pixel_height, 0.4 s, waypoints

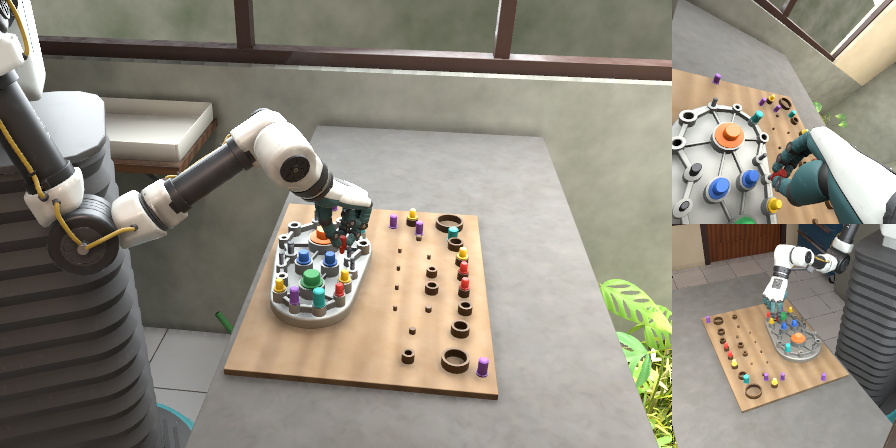R 11 573 937, 5 100 3, 77 -6 64, 2, tips 16 38 124, 24 55 125, 6 57 125, -10 41 57, -22 42 51. Base. Camera 687, 0 50 86, 100 0 0

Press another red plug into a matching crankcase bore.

R284249104501499502498t500517494i498492497m500491496r500501499l500500500 B500501500
